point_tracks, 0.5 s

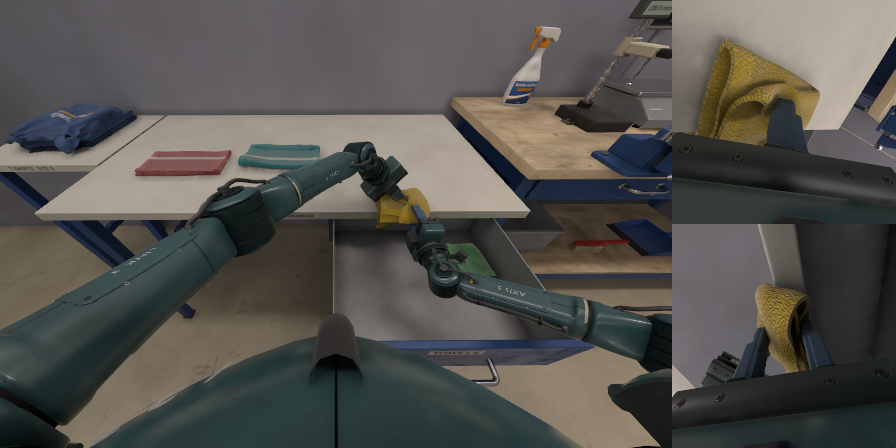R 217 -23 624, -4 -67 74, -2 74 67, 38. L 183 -85 651, 63 31 71, 69 -64 -33, 0. Base. Head 0 46. Camera 1254, 0 -70 -72
0: (428.0, 246.8, 0.535)
1: (415.5, 206.4, 0.605)
2: (410.4, 222.3, 0.643)
10: (377.7, 174.2, 0.565)
11: (400.7, 191.2, 0.648)
12: (395.3, 195.9, 0.654)
base: (0.000, 0.000, 0.000)
head: (0.001, 0.798)

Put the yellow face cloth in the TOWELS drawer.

0: (429.3, 246.3, 0.528)
1: (415.3, 208.8, 0.606)
2: (411.9, 219.8, 0.632)
10: (377.7, 174.7, 0.566)
11: (400.5, 191.6, 0.649)
12: (395.2, 196.4, 0.655)
head: (-0.001, 0.798)
